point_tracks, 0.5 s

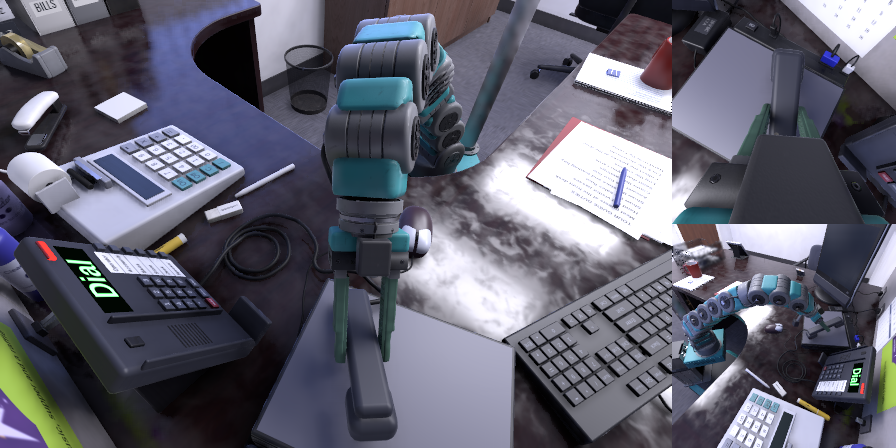R 29 142 410, -4 99 16, -99 -2 -11, 38. Camera 500, 6 -62 -78
0: (366.5, 244.8, 0.390)
1: (386.1, 347.9, 0.413)
2: (335.6, 349.0, 0.407)

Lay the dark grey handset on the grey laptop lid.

0: (365.1, 259.5, 0.399)
1: (383.0, 359.7, 0.422)
2: (335.8, 360.7, 0.416)
